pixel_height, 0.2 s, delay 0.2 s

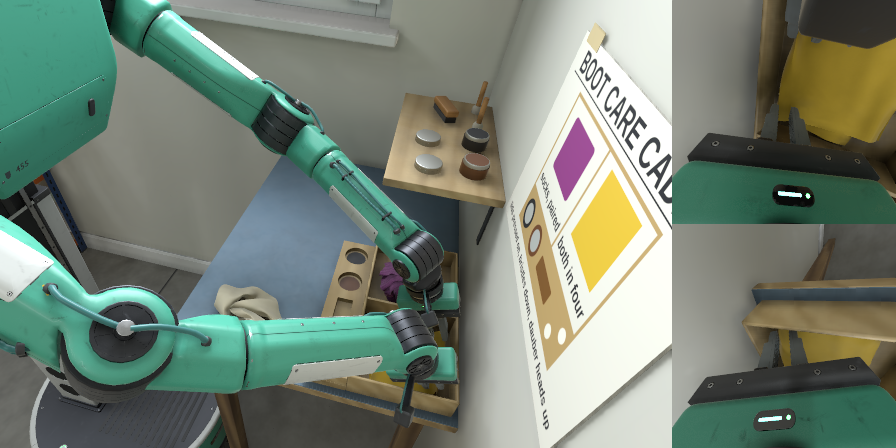R 228 690 351, 43 89 15, -90 39 20, 16. L 255 686 452, 37 92 -15, -89 40 21, 16. Base. Camera 731, 5 66 75, 100 -7 0

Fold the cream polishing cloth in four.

R430375072507497496503 L435324078506497496503 B500500500
